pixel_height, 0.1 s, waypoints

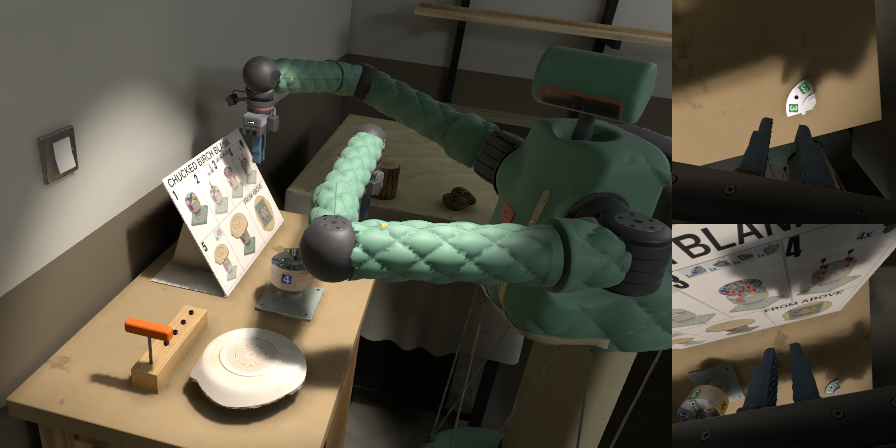R -151 498 1333, 0 100 0, 24 0 97, 14. L 125 636 1330, 0 100 0, 68 0 73, 25. Camera 739, 4 45 89, 100 -10 0

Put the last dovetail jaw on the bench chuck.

R258156241500500500500 L362218079500524500500
